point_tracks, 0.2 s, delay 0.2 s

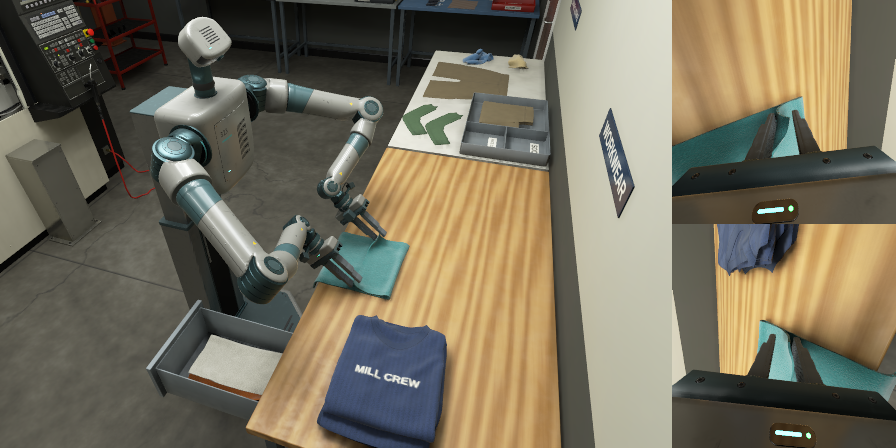R 60 187 1473, 71 66 23, -62 44 65, 31. L 160 42 1649, 72 66 23, 62 -45 -65, 31. Base. Camera 1941, -2 -77 -63
0: (327.1, 256.0, 1.446)
1: (358.2, 276.5, 1.457)
2: (348.1, 282.2, 1.490)
10: (355.2, 212.9, 1.622)
11: (383.0, 231.3, 1.632)
12: (373.6, 237.2, 1.665)
base: (0.000, 0.000, 0.000)

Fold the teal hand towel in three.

0: (317.6, 252.1, 1.449)
1: (350.7, 271.2, 1.452)
2: (338.1, 279.0, 1.496)
10: (346.6, 209.3, 1.624)
11: (376.2, 226.3, 1.627)
12: (364.4, 234.5, 1.671)
